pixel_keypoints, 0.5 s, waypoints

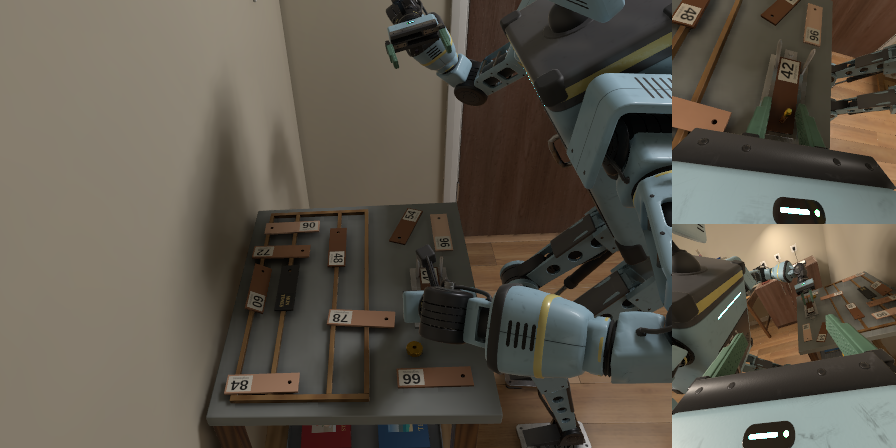R 193 -382 1229, 11 73 -68, -96 25 12, 110. L 173 133 969, 9 3 100, 100 -4 -9, 35. Base. Camera 754, -9 -78 -62

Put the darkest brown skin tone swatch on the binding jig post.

R573208500 L602625503614611502577613503 B500500500
